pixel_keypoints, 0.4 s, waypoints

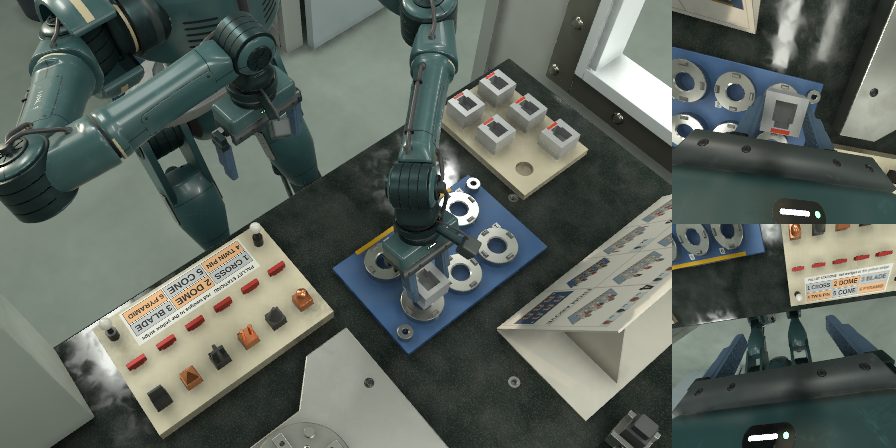R -108 -112 1052, 2 53 85, -74 58 -34, 110. L 143 91 1102, 19 68 71, -79 54 -31, 51. Base. Camera 1085, -2 -53 -85

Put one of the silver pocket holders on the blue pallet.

R417303500 L583510505576604506605572503 B500500500
